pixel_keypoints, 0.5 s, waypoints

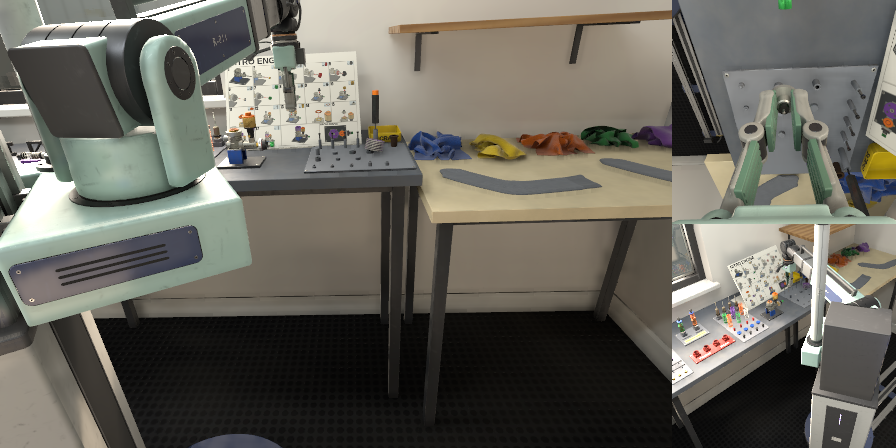R -118 -317 1007, 6 90 44, 3 -44 90, 11. Base. Camera 1161, -5 -90 -44

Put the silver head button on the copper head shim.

R393218491399296496402294486
